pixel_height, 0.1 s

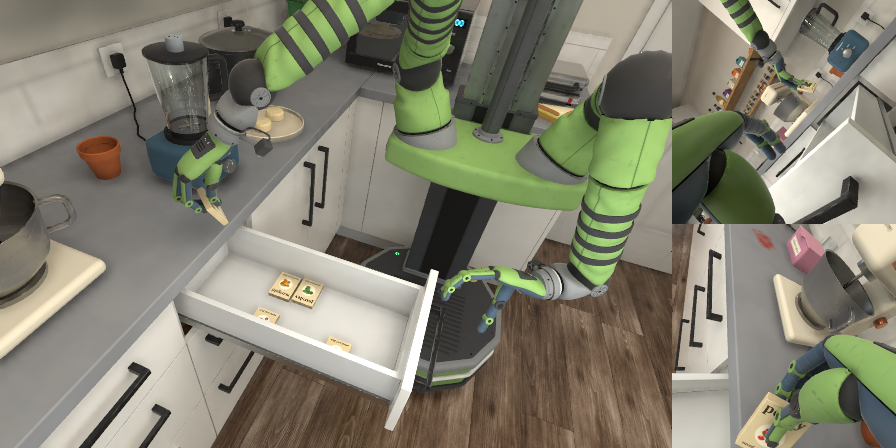R -206 465 578, -5 97 24, -85 9 -52, 10, tips 15 31 147, 23 56 143, 6 56 143. L 318 615 461, -67 69 -27, 73 67 -11, 118, tips 15 28 141, 23 -111 144, 6 -110 144. Camera 747, 5 65 75, 100 -8 0

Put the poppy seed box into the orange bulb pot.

R191186311498522513490t501509500i498491496m500495497 L464313118511498506500t500500500i500500500m500500500
